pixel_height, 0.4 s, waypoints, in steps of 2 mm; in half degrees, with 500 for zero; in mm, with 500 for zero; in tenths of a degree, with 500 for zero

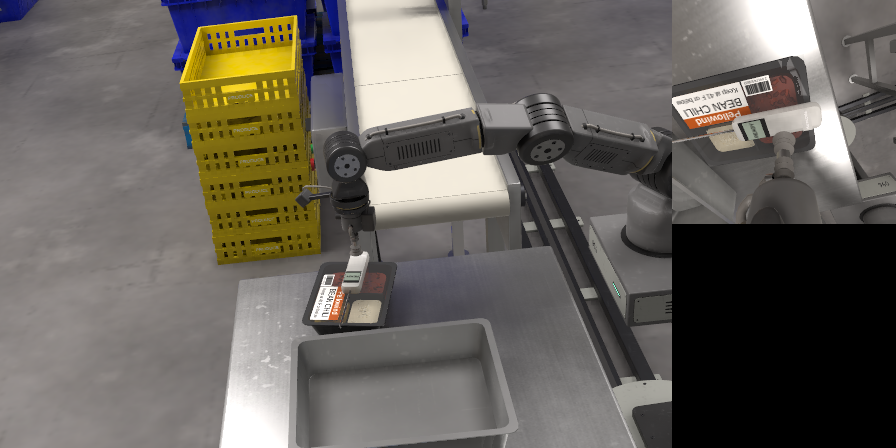R -67 901 1413, 0 100 0, 16 0 99, 40. Base. Camera 1869, -6 51 86, 99 12 0

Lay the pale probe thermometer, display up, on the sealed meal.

R369221513500500500500 B500500500
